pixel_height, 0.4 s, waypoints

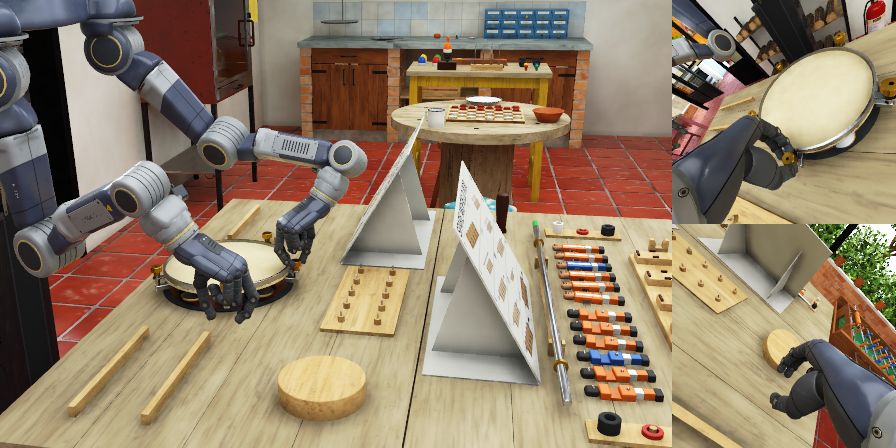R -181 522 1075, 0 100 0, 100 0 -8, 31, tips 15 24 125, 23 70 125, 6 70 125, -10 40 66, -21 39 60. L -90 584 1452, 0 100 0, 93 0 38, 13, tips 19 -32 125, 24 -60 126, 5 -59 125, -10 -43 56, -22 -42 51. Base. Camera 654, 0 33 94, 100 1 0

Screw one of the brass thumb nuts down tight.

R230309127500445500498t500501500i500499500m500499500r500500500l500500500 L295258069500500500505t500503500i500496500m500497500r499500500l500500500 B500500500
